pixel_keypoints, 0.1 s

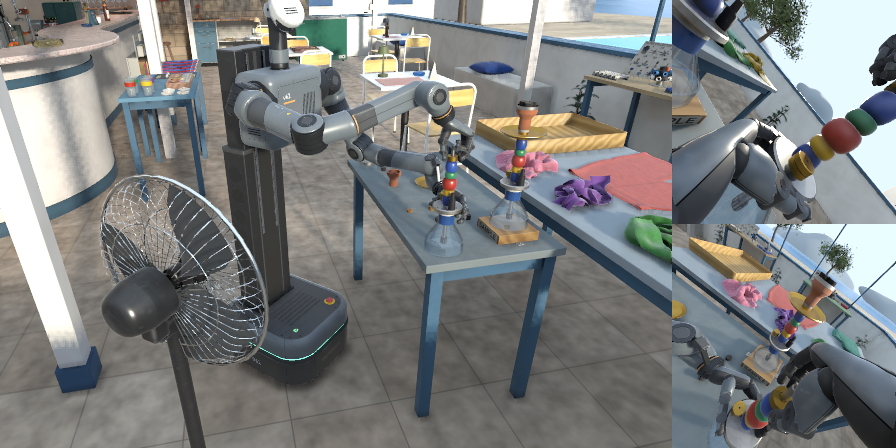R 356 -208 1434, -2 86 51, 96 -12 25, 34, tips 15 20 123, 26 71 124, 6 70 124, -13 40 63. L 356 -52 1526, -50 48 -72, -86 -31 40, 80, tips 20 -1 126, 29 -105 124, 6 -88 125, -17 -97 121. Base. Camera 1492, -1 -89 -45

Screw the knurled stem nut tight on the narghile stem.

R623339501611399496620394504t501507500i500495500m500496500r500500504 L620453501596470499621483503t503460498i496529505m500501500r500500500 B500500500
